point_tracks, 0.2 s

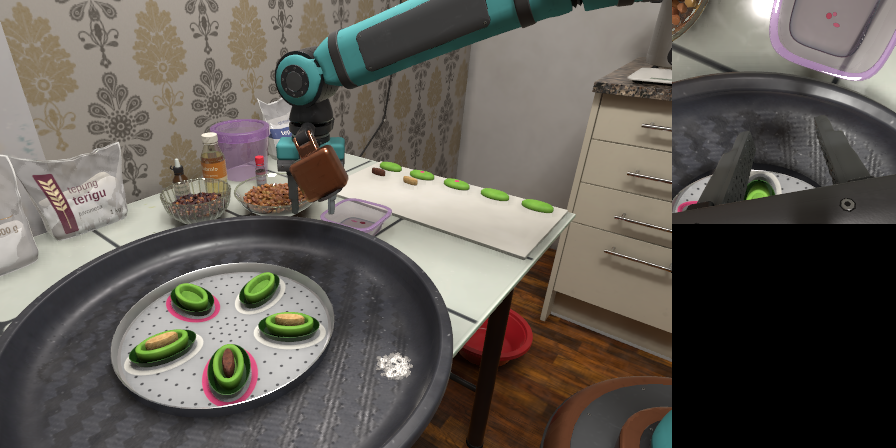R -41 -32 817, 1 89 46, 100 2 -6, 54. Camera 449, -2 -89 -46
0: (309.9, 139.8, 0.762)
1: (291.9, 204.8, 0.819)
2: (332.9, 205.3, 0.815)

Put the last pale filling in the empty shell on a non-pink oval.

0: (333.4, 130.3, 0.810)
1: (315.3, 190.9, 0.872)
2: (353.4, 193.3, 0.860)
